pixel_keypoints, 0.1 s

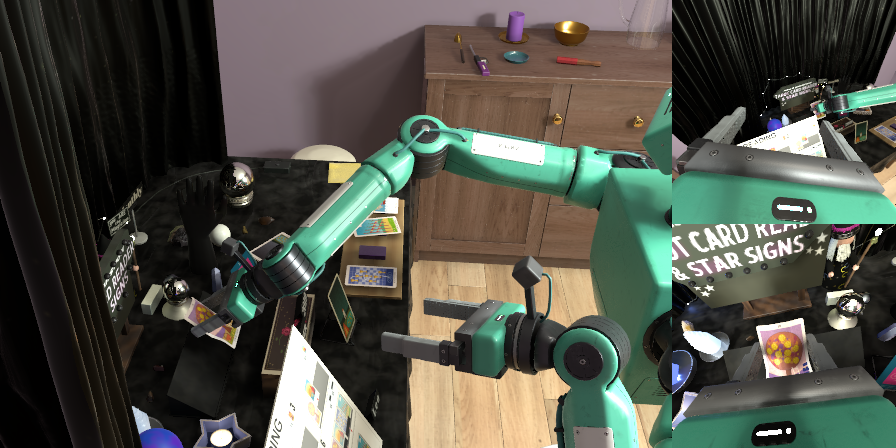R -247 174 1452, -79 46 42, 10 -57 82, 63. L 94 120 936, -87 -8 49, 50 -25 83, 110. Base. Camera 1857, 0 -81 -58

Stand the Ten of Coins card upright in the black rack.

R408626493352683491362639488 L673671500597620500553677500 B500500500
